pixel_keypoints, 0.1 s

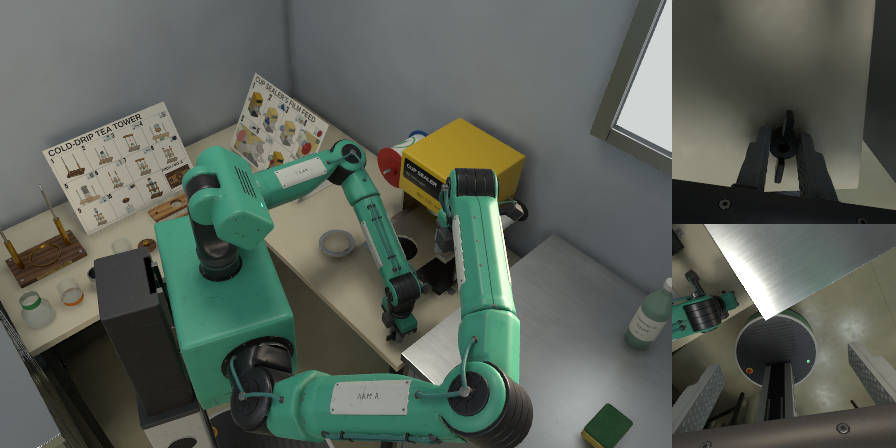R 231 87 1143, 0 70 71, 35 67 -66, 110. L 168 308 1639, 0 68 73, 44 66 -61, 23. Base. Camera 2152, 0 -70 -71

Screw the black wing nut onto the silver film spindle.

R626501500 L563621493561663497557654489
